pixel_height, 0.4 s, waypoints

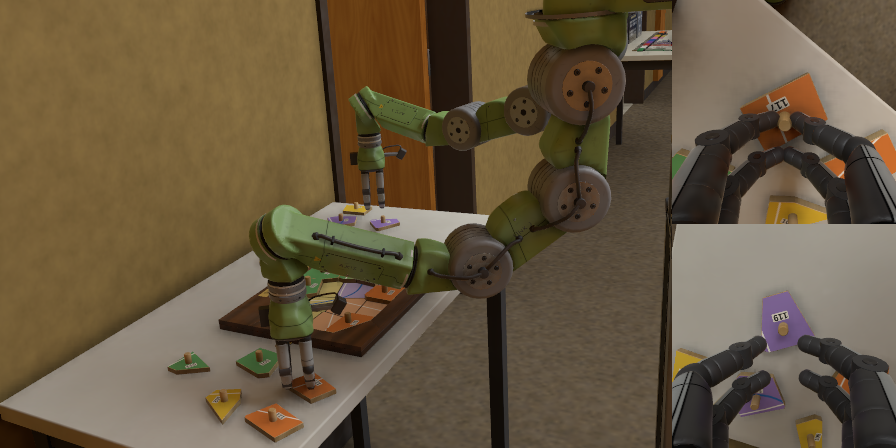R 45 588 1864, 0 100 0, -5 0 -100, 27, tips 18 -23 146, 18 20 146, -18 22 146, -18 -21 146. L -122 633 1082, 0 100 0, 7 0 -100, 7, tips 18 12 147, 18 -11 147, -18 -6 145, -18 6 145. Base. Camera 657, -3 32 95, 100 10 0

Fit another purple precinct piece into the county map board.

R374202065500500500503t500499501i500503502m500501501r500499501 L296360055500500500493t500495498i500507498m500503499r500497499 B500500500
